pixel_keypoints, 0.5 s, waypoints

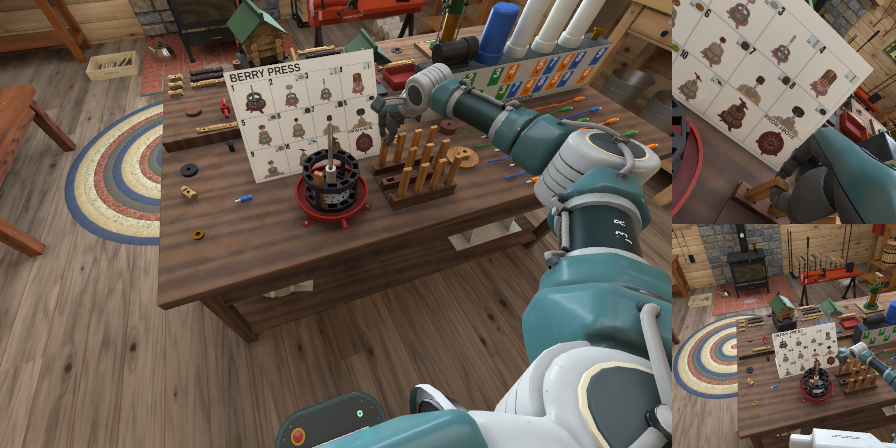R 137 -236 775, 0 58 81, -34 -76 55, 1, tips 15 34 124, 16 56 126, 7 43 71, -10 40 63, -21 39 57. Base. Camera 630, 0 -58 -82

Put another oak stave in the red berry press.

R557297474551364481548359475t502511497i501489496m500500495r500500496l500500497 B500500500
